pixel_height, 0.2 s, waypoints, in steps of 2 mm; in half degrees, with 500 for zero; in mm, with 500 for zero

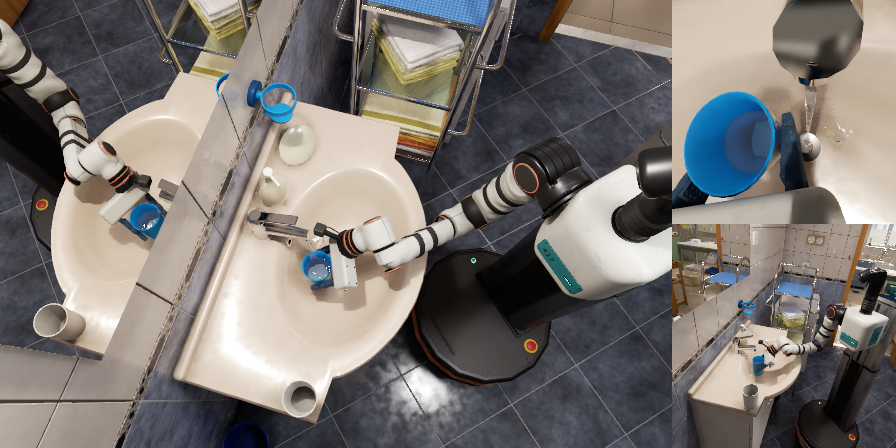R -55 1152 334, -72 69 -8, -12 -1 99, 68. Camera 1984, 0 94 35, 100 0 0

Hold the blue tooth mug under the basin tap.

R310263426499504500490
